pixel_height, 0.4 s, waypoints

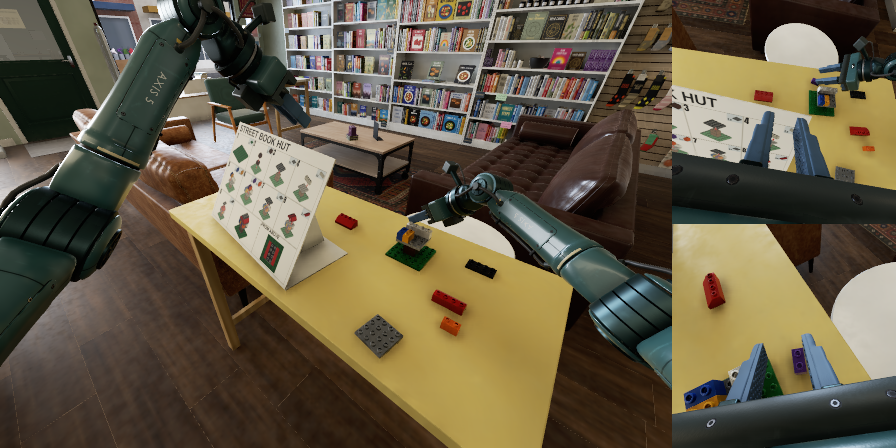R 224 384 620, -41 68 61, 83 0 56, 38. L -69 112 524, 51 71 49, 68 1 -73, 22. Base. Camera 453, 0 55 84, 100 0 0

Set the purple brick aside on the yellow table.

R418217064500501500500 L297117341
